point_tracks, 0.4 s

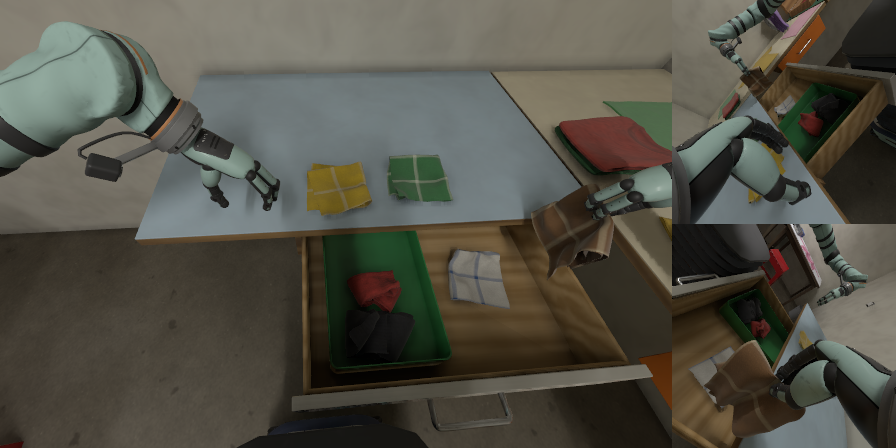R 397 -18 408, -2 37 93, -100 -2 -2, 0, tips 14 34 103, 18 46 105, 4 47 105. L -135 -33 409, -3 58 82, -100 -2 -2, 51, tips 13 -8 104, 17 -71 105, 4 -71 105. Base. Head -5 38. Camera 568, 2 -58 -82
0: (705.8, 164.9, 0.297)
1: (609.6, 211.2, 0.409)
2: (596.4, 210.9, 0.408)
3: (0.014, 0.034, 0.103)
4: (0.018, 0.046, 0.105)
5: (0.004, 0.047, 0.105)
10: (218.3, 132.8, 0.311)
11: (220.2, 200.4, 0.408)
12: (268.0, 201.6, 0.410)
13: (0.013, -0.008, 0.104)
14: (0.017, -0.071, 0.105)
15: (0.004, -0.071, 0.105)
base: (0.000, 0.000, 0.000)
head: (-0.087, 0.664)

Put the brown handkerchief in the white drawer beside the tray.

0: (673.7, 188.4, 0.328)
1: (592.5, 225.8, 0.439)
2: (580.2, 225.6, 0.438)
3: (0.015, 0.047, 0.098)
4: (0.017, 0.036, 0.101)
5: (0.004, 0.041, 0.102)
10: (218.3, 132.8, 0.311)
11: (220.1, 200.4, 0.408)
12: (268.0, 201.6, 0.410)
13: (0.013, -0.007, 0.104)
